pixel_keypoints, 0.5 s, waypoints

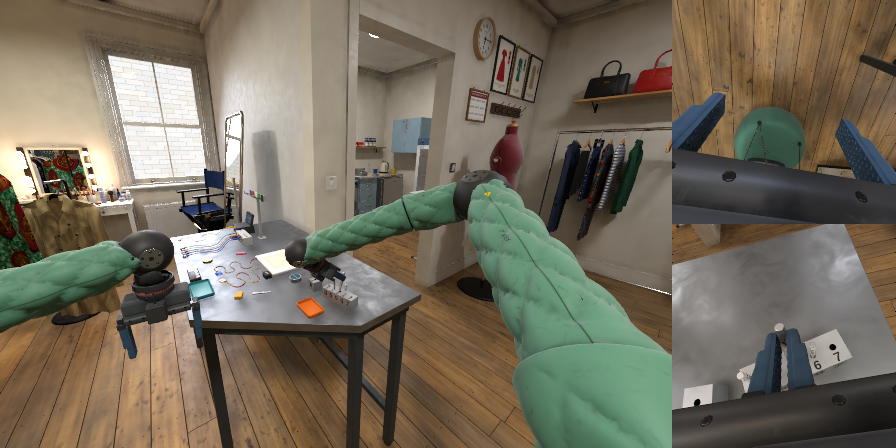R 17 188 884, 62 48 62, 59 23 -77, 8. L -368 255 541, -1 96 29, 87 -14 47, 110. Camera 534, 0 -96 -29

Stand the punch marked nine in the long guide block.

R482560500502578496505580506 L321600500365657500295689500
